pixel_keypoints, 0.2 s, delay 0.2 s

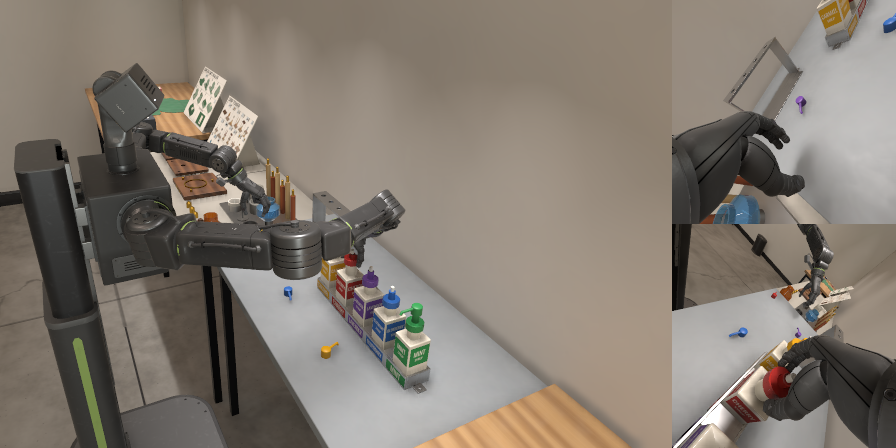R 40 88 1302, -4 89 45, -58 -39 72, 45, tips 13 10 104, 20 68 105, 6 68 105, -8 34 55, -18 33 50. L -267 -38 1677, -4 89 45, -100 -5 1, 45, tips 12 -11 104, 20 -68 105, 5 -68 106, -8 -34 55, -18 -33 50. Base. Camera 829, 4 -89 -45

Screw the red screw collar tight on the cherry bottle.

R517487500523555506505543494t500500500i500500500m500499500r500500500l500500499 L417431500407481500429482500t500500500i500501500m500500500r500500500l500500500 B500500500
